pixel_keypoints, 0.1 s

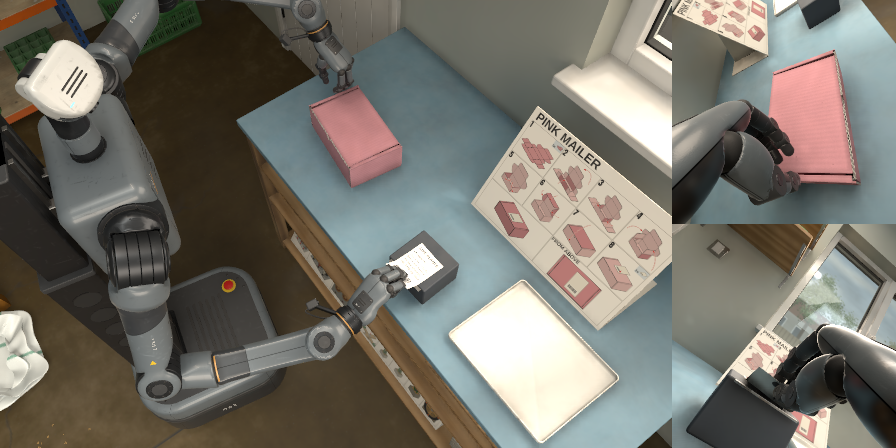R 133 117 1305, 70 -21 68, 35 -73 -58, 0, tips 16 43 123, 24 55 124, 6 53 125, -13 40 61. L -11 -370 1547, -8 43 90, -83 -53 18, 20, tips 17 -29 123, 25 -65 124, 6 -65 125, -13 -40 67. Base. Camera 1288, -7 -51 -86

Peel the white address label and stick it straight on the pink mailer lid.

R519595473554576474558567474t503520491i499488495m500487493r500500498 L499242499488282500502295499t500500500i500499500m500499499r500500499
